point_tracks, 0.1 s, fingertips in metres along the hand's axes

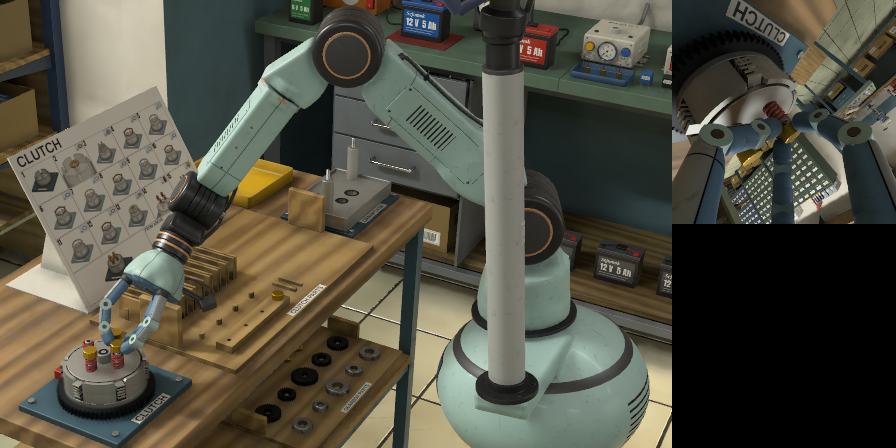R -325 179 1692, -43 86 -27, -23 -40 -89, 15, tips 0 -11 144, 17 8 146, -15 6 145. Base. Camera 1049, 3 -89 -46
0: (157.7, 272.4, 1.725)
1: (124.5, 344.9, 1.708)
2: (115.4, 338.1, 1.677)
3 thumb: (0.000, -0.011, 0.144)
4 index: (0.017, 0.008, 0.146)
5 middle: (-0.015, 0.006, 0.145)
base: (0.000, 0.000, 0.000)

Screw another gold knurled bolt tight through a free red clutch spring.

0: (158.1, 273.7, 1.726)
1: (122.9, 344.7, 1.703)
2: (117.6, 340.7, 1.685)
3 thumb: (0.000, -0.010, 0.144)
4 index: (0.005, 0.005, 0.141)
5 middle: (-0.004, 0.005, 0.140)
